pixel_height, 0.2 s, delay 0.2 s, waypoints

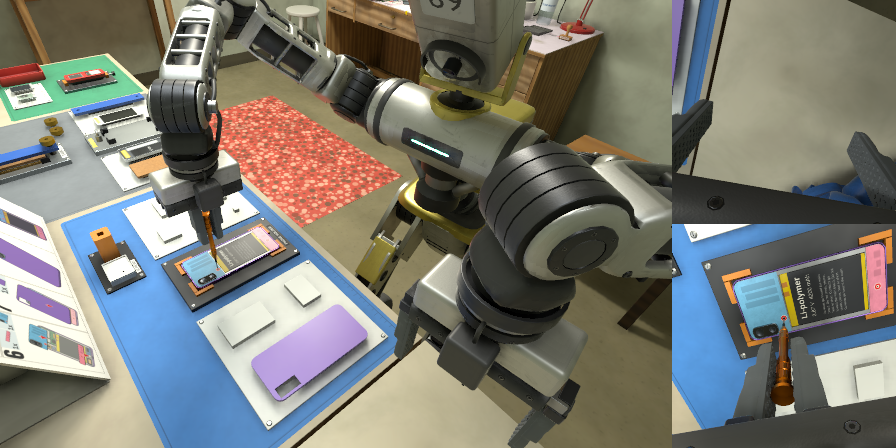R -181 424 449, 0 100 0, 78 0 62, 13. L 126 346 171, 0 100 0, 73 0 -68, 110. Base. Camera 523, 3 66 75, 100 -4 0

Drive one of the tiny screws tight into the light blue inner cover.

R208231100500450500487 L457385176 B500500500
